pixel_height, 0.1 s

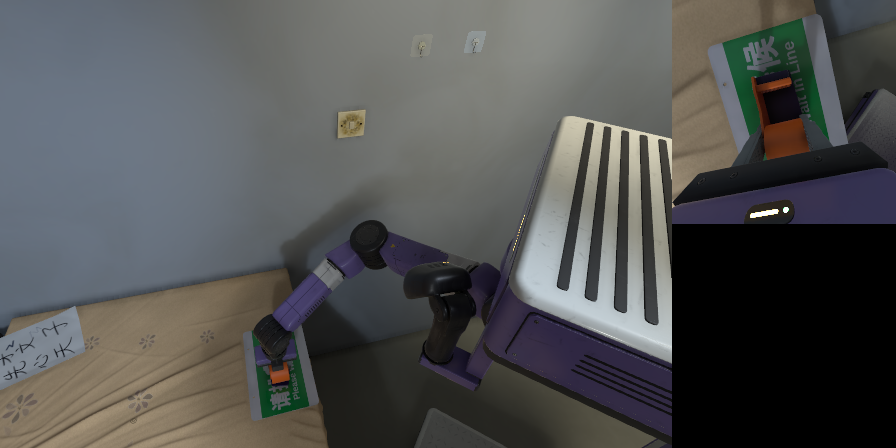R -151 1115 565, -4 98 17, 97 0 23, 54. Camera 1143, 2 68 74, 100 -2 0

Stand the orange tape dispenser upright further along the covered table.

R277364035500500500486
